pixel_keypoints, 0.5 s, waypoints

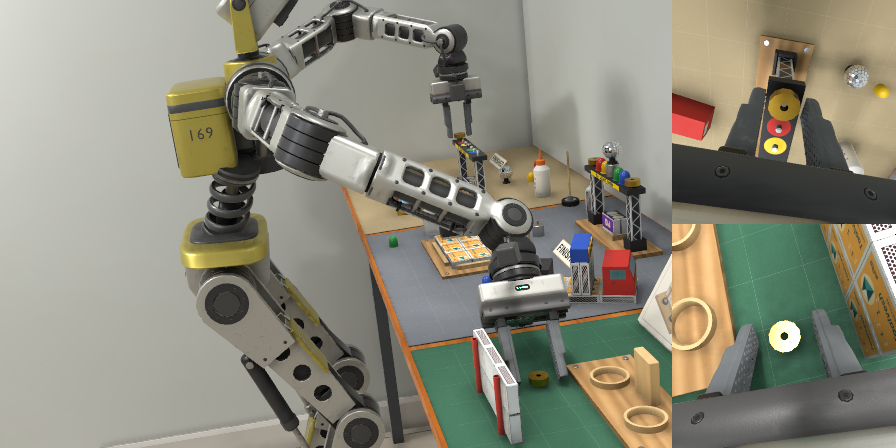R 255 187 1087, 11 89 -44, -99 14 3, 47. L 282 -212 1970, 14 95 28, 99 -14 -2, 32. Base. Camera 542, -14 -95 -29

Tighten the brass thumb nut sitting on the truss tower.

R680589500 L616284500629359501614363500 B500500500
